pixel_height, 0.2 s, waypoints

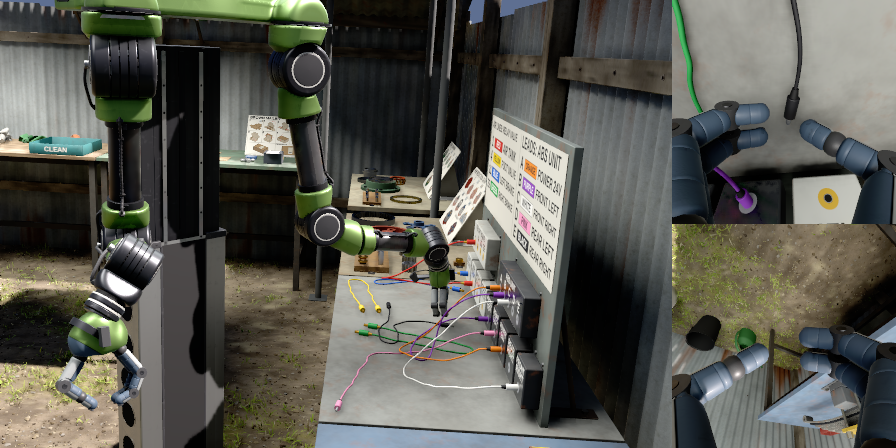R -342 574 1039, 15 96 -22, 83 0 56, 25, tips 0 -21 130, 12 20 131, -12 20 131. L 338 724 1914, 15 99 -4, 29 0 96, 24, tips 0 21 130, 12 -20 131, -12 -20 131. Base. Camera 766, 1 24 97, 100 -5 0

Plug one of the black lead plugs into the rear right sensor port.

R105406192500500500501t500500500i500500499m500500500 L444313041501516499501t500501500i500499499m500500499 B500500500
